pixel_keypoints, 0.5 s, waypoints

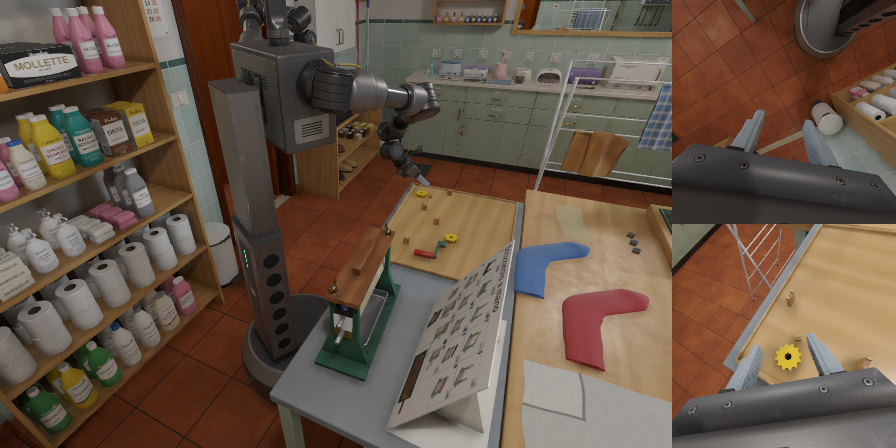R 368 -186 1519, 71 50 50, 21 53 -82, 62. L -124 -599 1605, 3 83 55, -93 23 -30, 54. Base. Camera 1614, -3 -83 -55

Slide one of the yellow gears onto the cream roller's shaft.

R566428525579445523586458524 L470257500 B500500500
